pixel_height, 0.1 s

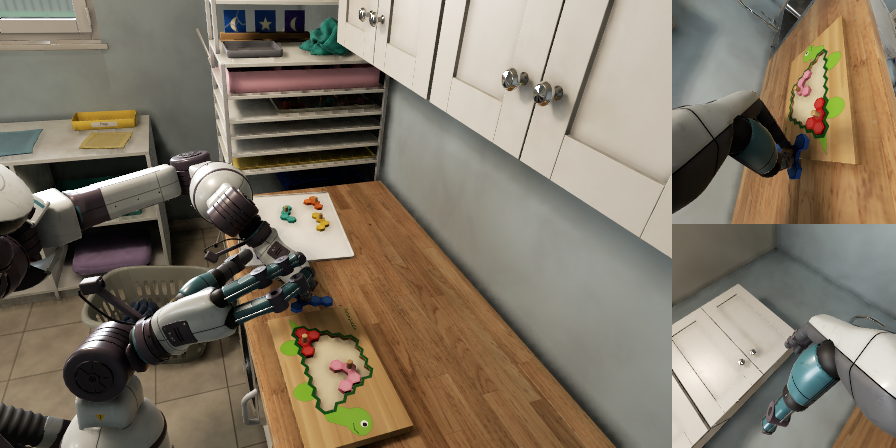R -77 392 513, 66 -19 72, 61 -42 -67, 119, tips 21 -14 152, 30 130 154, 6 130 155. L -43 708 817, 32 90 31, -79 7 61, 0, tips 21 -43 153, 24 -71 155, 9 -55 79. Camera 803, 3 53 85, 100 -5 0

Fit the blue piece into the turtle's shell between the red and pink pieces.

R266262411500500500500t500500500i500500500 L311311093500514499501t501491497i501509497m500500500
